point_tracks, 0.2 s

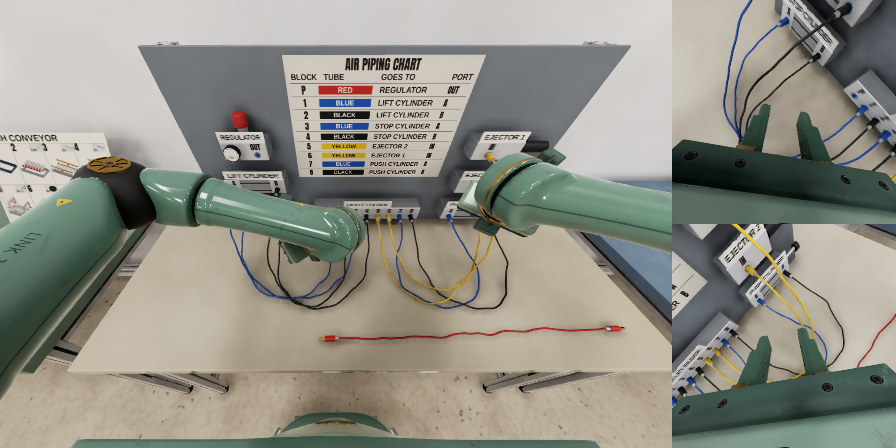R 309 -15 459, 42 12 90, 77 47 -42, 34. L -94 41 527, -45 13 88, 75 -48 45, 34. Base. Head 0 47. Camera 1386, 0 -68 -73
0: (500.4, 204.5, 0.351)
1: (472.4, 209.7, 0.470)
2: (500.5, 221.9, 0.447)
10: (313.9, 236.4, 0.421)
11: (304.6, 234.5, 0.540)
12: (285.4, 246.4, 0.515)
base: (0.000, 0.000, 0.000)
head: (0.001, 0.822)

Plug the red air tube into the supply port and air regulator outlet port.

0: (535.3, 210.1, 0.340)
1: (503.2, 215.6, 0.457)
2: (533.1, 230.2, 0.431)
10: (325.0, 247.0, 0.420)
11: (309.1, 244.5, 0.535)
12: (291.8, 258.7, 0.507)
base: (0.000, 0.000, -0.001)
